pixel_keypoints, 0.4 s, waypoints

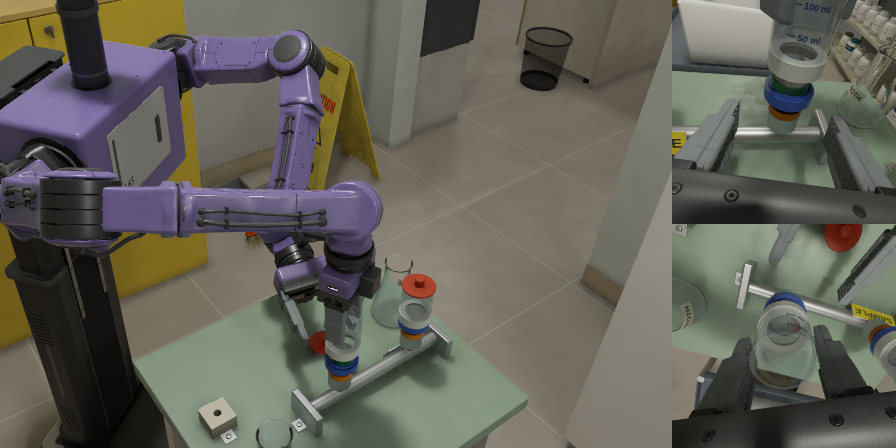R 12 146 1043, -4 79 61, 43 -54 72, 52. L -15 172 1138, 40 78 -47, -90 24 -36, 76. Base. Camera 955, 4 -79 -62

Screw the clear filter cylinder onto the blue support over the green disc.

R511553500498665502516622498 L474611475475719473529690475 B500500500
